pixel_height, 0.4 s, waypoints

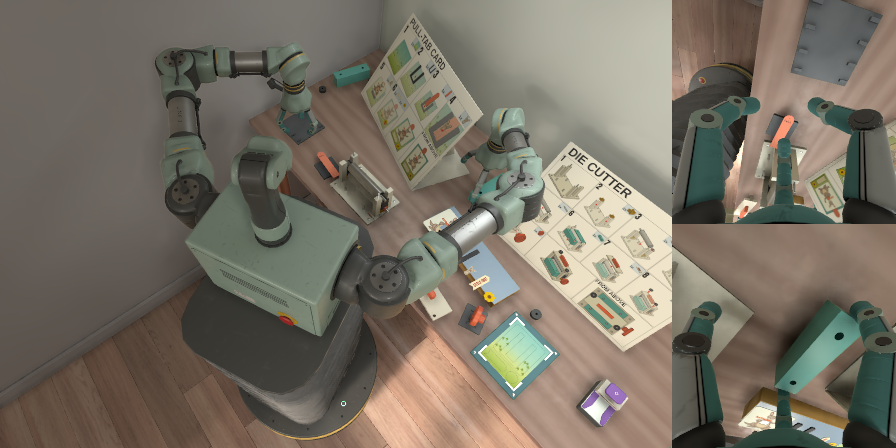R 436 1071 759, 0 100 0, 54 -1 -84, 142, tips 0 -82 147, 73 42 144, -74 42 145. L -124 981 896, 0 100 0, 11 0 99, 62, tips 0 39 147, 34 -20 147, -34 -19 147. Base. Camera 1110, -1 87 49, 100 1 0

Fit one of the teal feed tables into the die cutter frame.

R486167090500499500500t500500499i498500501m502499501 L298124130500500500501t500500500i500500500m500500500 B500500500
